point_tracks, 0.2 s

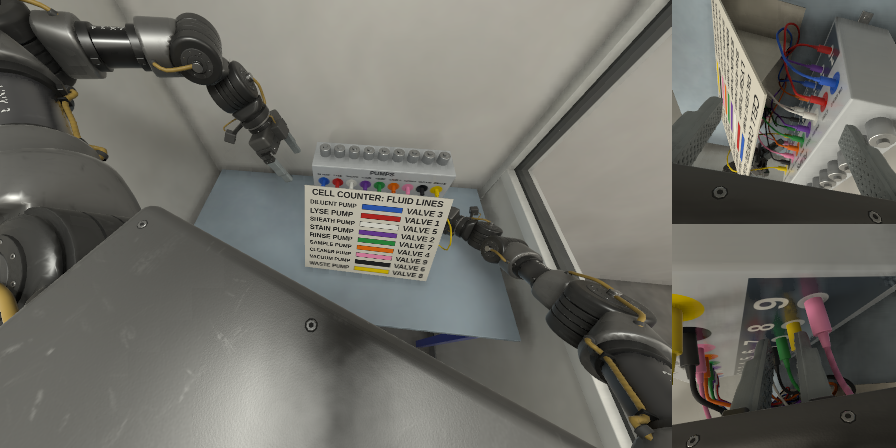R 316 -53 806, -61 -44 66, 41 54 74, 19. L -121 -167 608, 42 52 75, 11 -85 52, 100. Base. Head 28 58. Camera 1607, 0 -53 -85
0: (455.0, 222.8, 0.727)
1: (422.1, 205.1, 0.792)
2: (423.4, 211.4, 0.821)
10: (261.1, 124.3, 0.518)
11: (295.0, 146.8, 0.639)
12: (285.5, 178.0, 0.577)
base: (0.000, 0.000, 0.000)
head: (0.489, 1.018)

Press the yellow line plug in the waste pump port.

0: (464.6, 217.4, 0.718)
1: (429.0, 201.7, 0.781)
2: (429.6, 208.9, 0.809)
10: (260.9, 124.3, 0.519)
11: (294.9, 146.8, 0.640)
12: (285.4, 178.0, 0.577)
head: (0.489, 1.015)
